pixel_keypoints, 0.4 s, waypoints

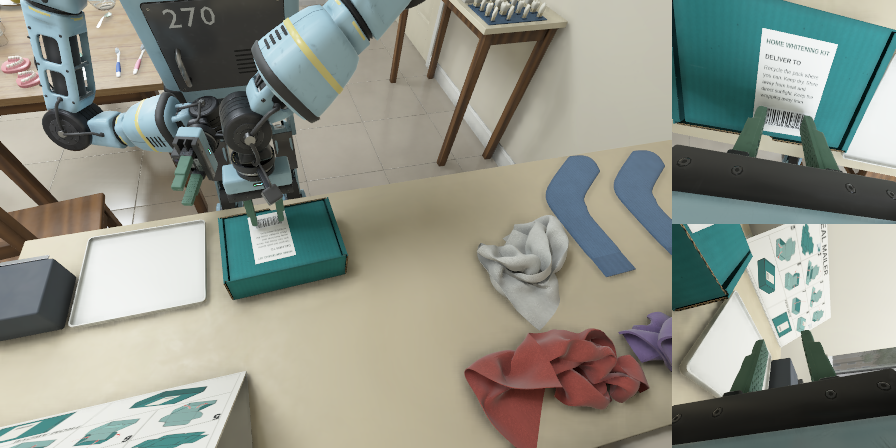R -295 -62 666, -6 86 -51, 0 -52 -86, 40. L -134 -15 667, 0 65 76, -97 19 -16, 40. Base. Camera 627, 2 -59 -80

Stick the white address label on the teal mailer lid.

R364384501354465501342438501 L422427534417498531447490530 B500500500
